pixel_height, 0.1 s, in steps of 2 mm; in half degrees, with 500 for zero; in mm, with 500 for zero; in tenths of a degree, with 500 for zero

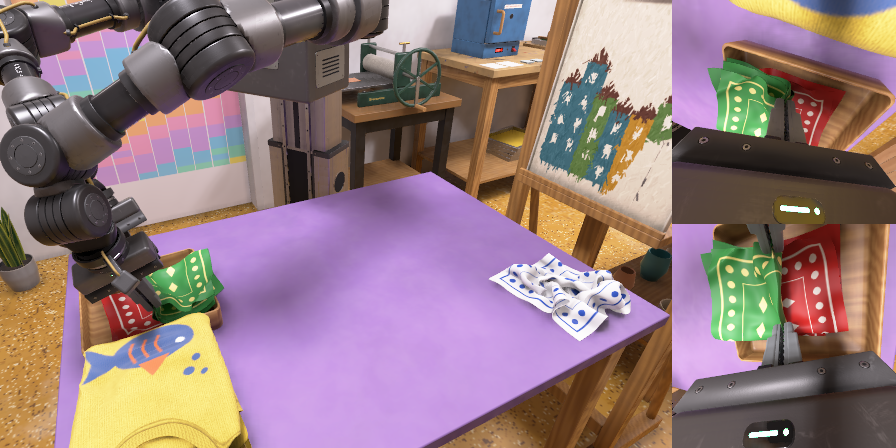R -360 472 620, 42 89 -17, -79 27 -56, 3. L -307 470 527, 18 95 27, -86 29 -43, 3. Base. Camera 1335, 0 52 85, 100 0 0

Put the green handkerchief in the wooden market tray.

R130274427496503505498 L138308428496499506497 B500500500
